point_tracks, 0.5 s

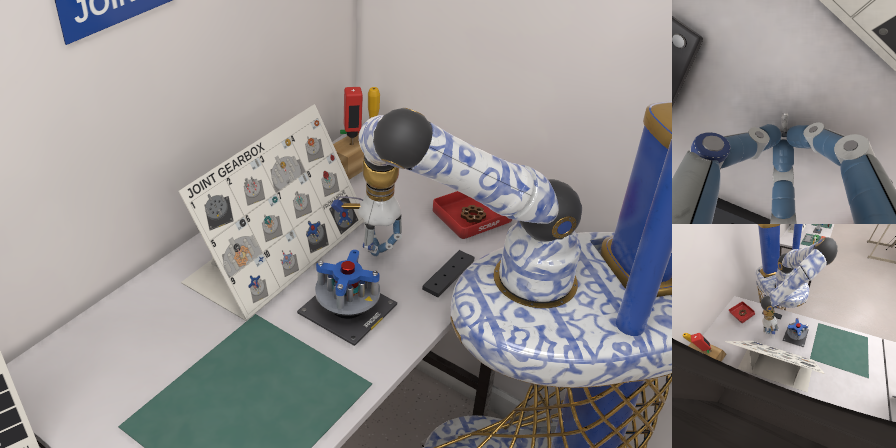R 94 52 1742, 1 78 63, 53 -53 66, 3, tips 0 -12 145, 9 6 145, -5 2 143. Base. Camera 1148, 0 -78 -62
0: (378.8, 203.5, 1.666)
1: (374.7, 249.3, 1.734)
2: (379.8, 243.6, 1.749)
3: (0.000, -0.012, 0.145)
4: (0.009, 0.006, 0.145)
5: (-0.005, 0.002, 0.143)
base: (0.000, 0.000, 0.000)

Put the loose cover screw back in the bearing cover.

0: (376.8, 200.0, 1.665)
1: (374.4, 246.4, 1.731)
2: (379.6, 241.8, 1.743)
3: (0.000, -0.008, 0.143)
4: (0.005, 0.001, 0.142)
5: (-0.004, 0.003, 0.142)
